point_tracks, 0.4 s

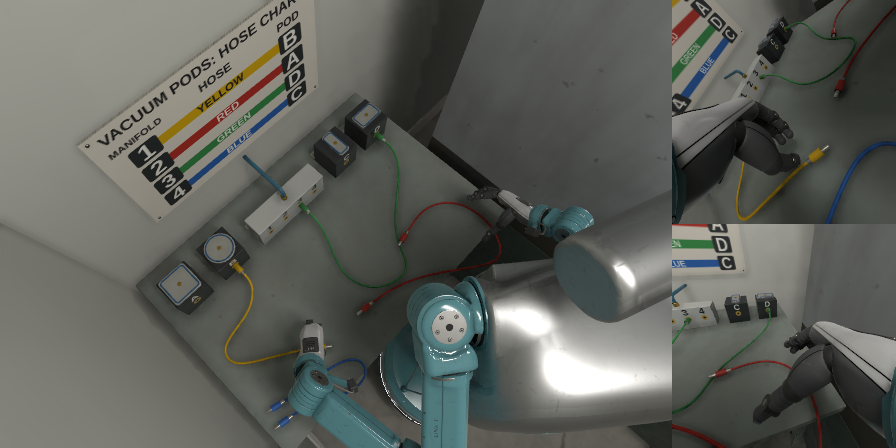R 367 -17 1130, -63 39 68, -18 -92 36, 96, tips 15 -12 123, 21 106 124, 4 106 125. L -50 289 1064, -2 35 94, 11 93 -34, 25, tips 15 -27 124, 24 -67 125, 6 -67 125. Base. Camera 1181, 1 -35 -94
0: (521.0, 196.4, 1.049)
1: (485.0, 237.4, 1.109)
2: (471.7, 196.1, 1.151)
3: (0.015, -0.012, 0.123)
4: (0.021, 0.106, 0.124)
5: (0.004, 0.106, 0.125)
10: (313.1, 337.6, 0.952)
11: (315.2, 352.5, 1.056)
12: (313.3, 333.3, 1.072)
13: (0.015, -0.027, 0.124)
14: (0.024, -0.067, 0.125)
15: (0.006, -0.067, 0.125)
base: (0.000, 0.000, 0.000)

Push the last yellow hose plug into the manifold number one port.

0: (520.8, 196.4, 1.049)
1: (484.9, 237.3, 1.109)
2: (471.6, 196.0, 1.151)
10: (314.7, 339.6, 0.953)
11: (316.8, 354.2, 1.058)
12: (314.9, 335.0, 1.074)
13: (0.015, -0.026, 0.124)
15: (0.007, -0.067, 0.125)
